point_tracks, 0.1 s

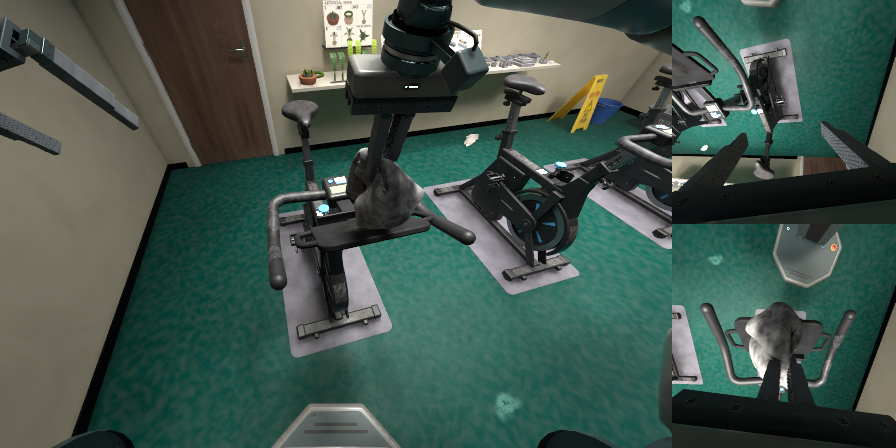R 70 -88 407, -7 56 83, -98 10 -14, 11. L -396 -147 390, 12 27 96, -96 28 4, 128. Base. Head 0 47. Camera 1511, 0 -68 -73
0: (396.4, 101.2, 0.307)
1: (385.4, 170.2, 0.409)
2: (367.9, 171.4, 0.405)
10: (-27.0, 64.2, 0.275)
11: (46.3, 144.8, 0.392)
12: (131.0, 117.5, 0.387)
base: (0.000, 0.000, 0.000)
head: (0.000, 0.820)

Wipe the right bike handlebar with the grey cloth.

0: (343.0, 105.3, 0.297)
1: (343.1, 175.8, 0.397)
2: (327.6, 176.3, 0.394)
10: (-27.4, 64.3, 0.275)
11: (46.2, 144.8, 0.392)
12: (130.8, 117.4, 0.387)
